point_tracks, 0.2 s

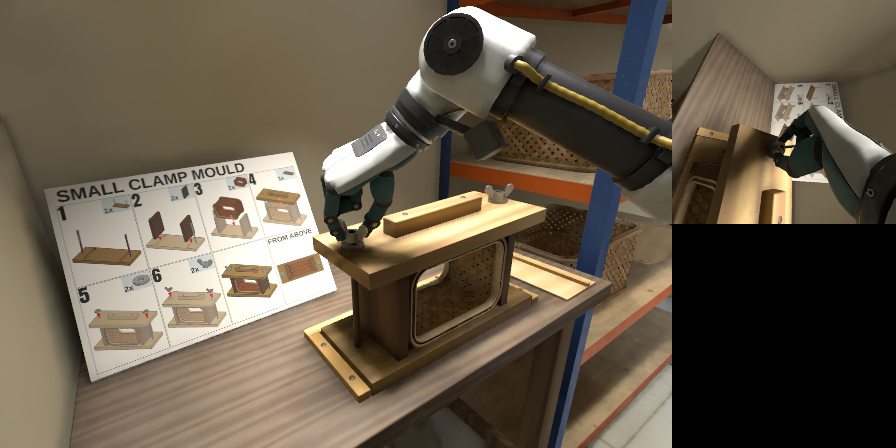R 22 8 453, -3 75 66, -99 8 -14, 6, tips 14 32 124, 16 62 125, 7 45 63, -10 43 56, -22 42 51. Base. Camera 379, -6 -93 -36
0: (358.7, 146.6, 0.374)
1: (361.5, 228.7, 0.454)
2: (341.7, 230.3, 0.451)
3: (0.014, 0.032, 0.124)
4: (0.016, 0.062, 0.125)
5: (0.007, 0.045, 0.063)
6: (-0.010, 0.043, 0.056)
7: (-0.022, 0.042, 0.051)
base: (0.000, 0.000, 0.000)

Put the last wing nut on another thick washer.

0: (353.1, 147.9, 0.373)
1: (359.6, 230.1, 0.452)
2: (344.2, 230.5, 0.452)
3: (0.017, 0.046, 0.120)
4: (0.018, 0.048, 0.121)
6: (-0.011, 0.043, 0.055)
7: (-0.022, 0.042, 0.050)
